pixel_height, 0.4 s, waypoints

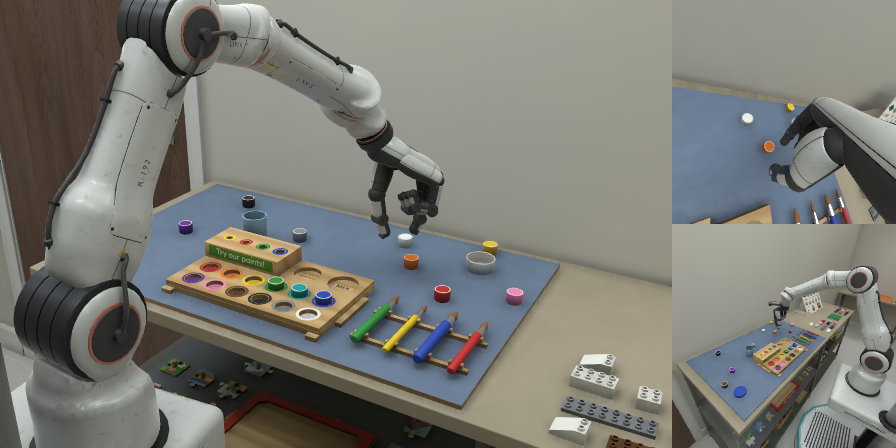R 124 572 1280, -6 100 -2, 91 6 41, 24, tips 21 35 176, 22 98 178, 9 62 105, -14 57 94, -30 56 85. Base. Camera 677, 0 41 91, 100 -1 0

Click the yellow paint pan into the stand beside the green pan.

R472219091503494495499t500500501i500500500m500500500l500500500 B500500500
